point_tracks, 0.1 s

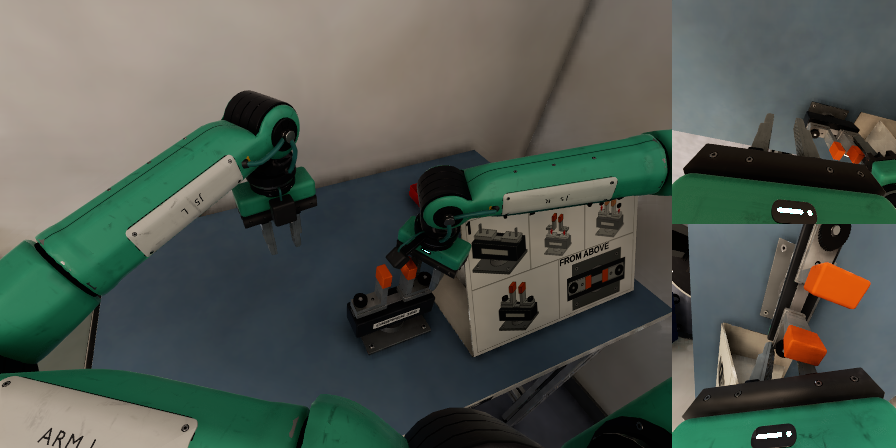R 168 101 651, 6 67 74, -77 -44 46, 30. L -86 30 568, 3 73 68, 90 -31 29, 30. Base. Camera 648, -2 -72 -70
0: (433.5, 235.6, 0.562)
1: (435.6, 283.3, 0.639)
2: (412.3, 269.9, 0.662)
10: (272.0, 182.1, 0.486)
11: (297.5, 236.1, 0.575)
12: (268.6, 246.0, 0.561)
base: (0.000, 0.000, 0.000)

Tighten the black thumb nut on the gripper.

0: (434.9, 235.9, 0.562)
1: (437.1, 281.9, 0.641)
2: (411.9, 271.4, 0.660)
10: (272.0, 182.0, 0.486)
11: (297.5, 236.0, 0.576)
12: (268.6, 246.0, 0.561)
